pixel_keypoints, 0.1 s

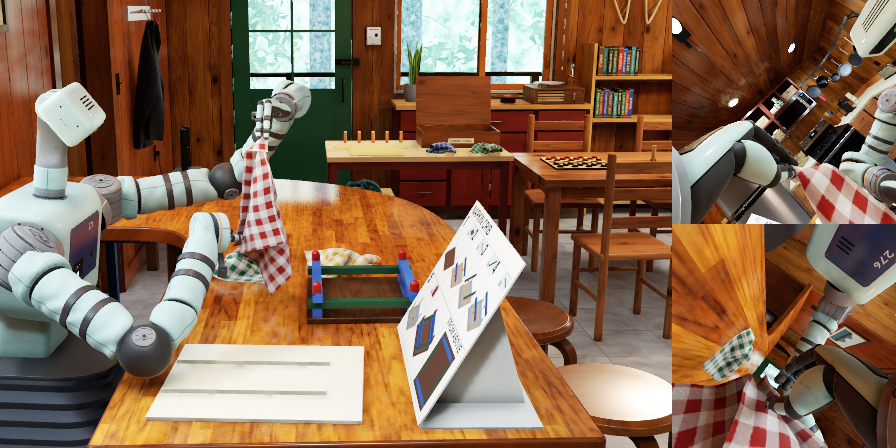R -221 27 1839, 58 6 81, -80 -13 58, 18, tips 13 24 105, 18 54 105, 3 55 105. L -155 -185 1784, -15 86 -49, 16 51 84, 0, tips 9 -35 104, 17 -40 104, 1 -42 105. Base. Camera 1626, 0 -97 -24

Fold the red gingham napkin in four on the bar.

R359515495406521494391516496t500500500i500500500m500501501 L438301497428372497426363497t508473486i498516492m502509495 B500500500
